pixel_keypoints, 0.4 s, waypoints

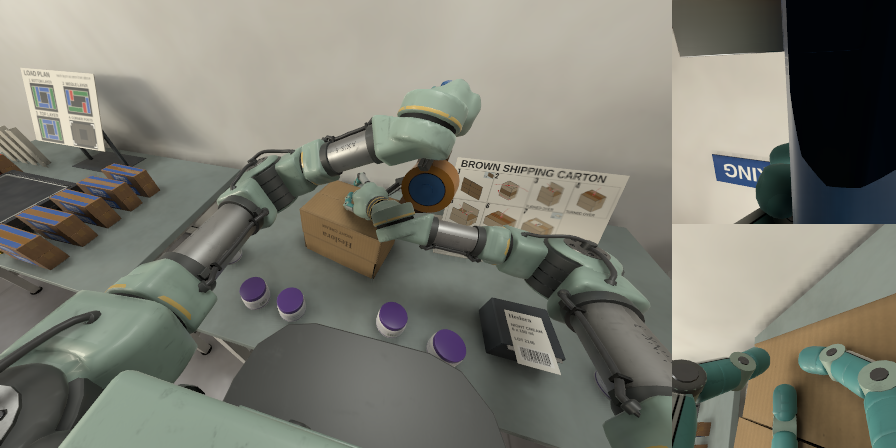R 62 -95 645, -22 -39 89, 8 91 42, 24, tips 0 -20 146, 18 10 147, -16 10 146. L 243 -238 448, 54 -49 68, -78 1 63, 30, tips 0 -2 136, -36 23 70, 22 12 86. Base. Head 14 45. Camera 592, 0 -70 -71

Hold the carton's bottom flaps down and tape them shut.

R524467469519432476519461482t500500500i504509502m500513501 L576336546586326524603317544t500499500i559475443m460470442 B500500499
